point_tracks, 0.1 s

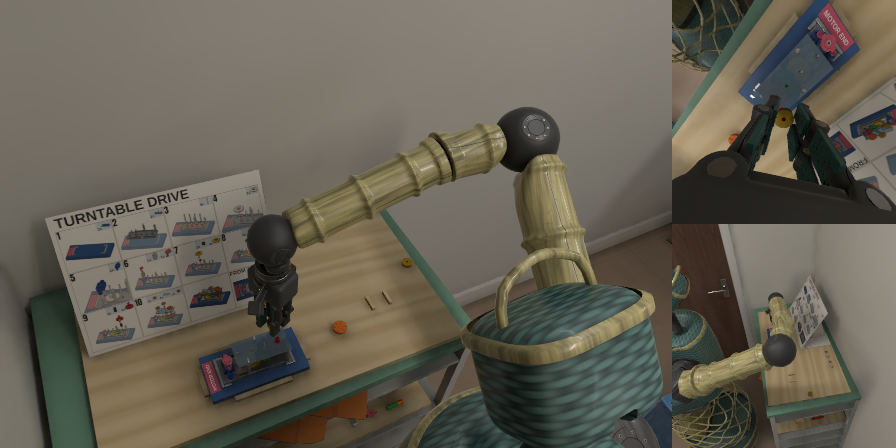R -125 187 1104, -8 69 72, -80 -47 37, 22. Camera 1059, 8 -70 -71
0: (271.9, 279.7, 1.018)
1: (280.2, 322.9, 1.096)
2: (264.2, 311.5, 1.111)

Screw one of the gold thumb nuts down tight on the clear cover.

0: (251.4, 298.7, 0.977)
1: (259.7, 340.7, 1.057)
2: (246.8, 331.7, 1.069)
